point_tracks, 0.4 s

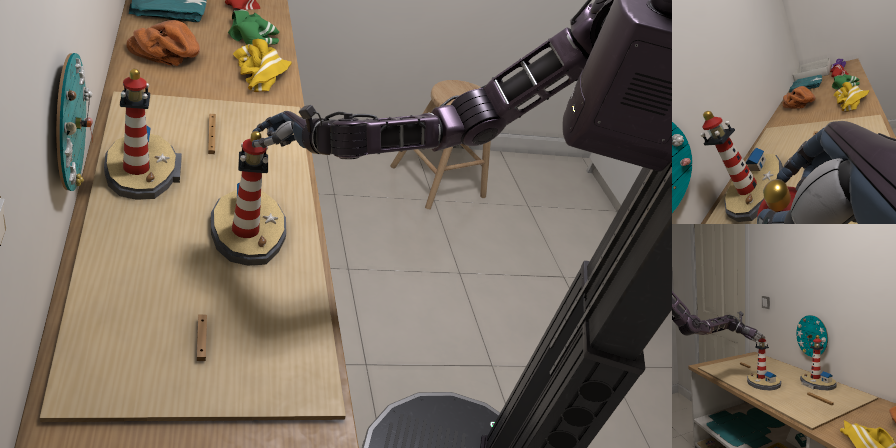R -150 -167 1335, -92 32 21, -6 -66 75, 15, tips 12 20 104, 13 59 105, 6 36 62, -9 34 55, -18 32 49. Base. Camera 1032, 17 -75 -64
0: (314.0, 113.6, 1.310)
1: (256.4, 141.0, 1.321)
2: (256.8, 130.6, 1.348)
3: (0.012, 0.020, 0.104)
4: (0.013, 0.059, 0.105)
5: (0.006, 0.036, 0.062)
6: (-0.009, 0.034, 0.055)
7: (-0.018, 0.032, 0.049)
base: (0.000, 0.000, 0.000)

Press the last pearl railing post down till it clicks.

0: (313.6, 113.5, 1.311)
1: (256.0, 140.9, 1.322)
2: (256.5, 130.6, 1.349)
3: (0.013, 0.019, 0.104)
4: (0.012, 0.059, 0.105)
5: (0.006, 0.036, 0.061)
7: (-0.018, 0.033, 0.050)
